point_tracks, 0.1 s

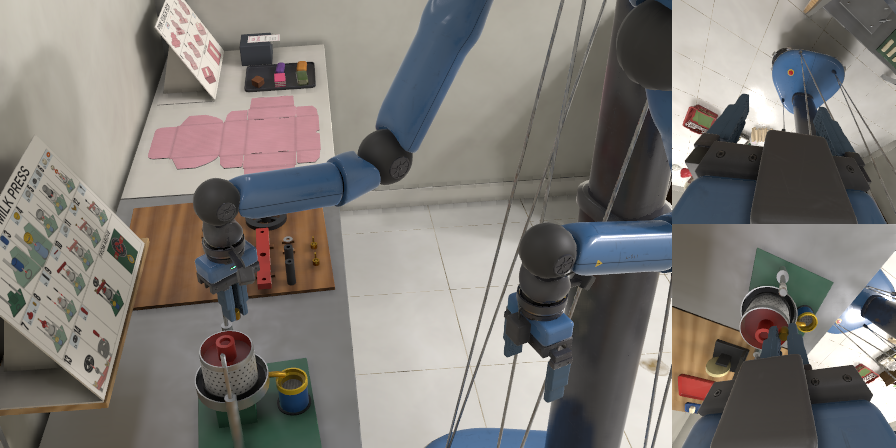R -176 148 1376, 5 82 57, 77 -40 50, 14. L 297 219 1193, 5 82 57, -39 -50 77, 94. Base. Camera 1115, -5 -82 -57
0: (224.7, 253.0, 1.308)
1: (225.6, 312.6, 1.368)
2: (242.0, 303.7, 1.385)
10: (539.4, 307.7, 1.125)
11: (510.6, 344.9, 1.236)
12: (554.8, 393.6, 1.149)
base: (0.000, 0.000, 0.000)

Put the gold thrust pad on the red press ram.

0: (215.1, 262.1, 1.285)
1: (219.6, 320.7, 1.347)
2: (229.6, 315.3, 1.358)
10: (539.4, 307.6, 1.125)
11: (510.7, 344.7, 1.237)
12: (554.9, 393.5, 1.149)
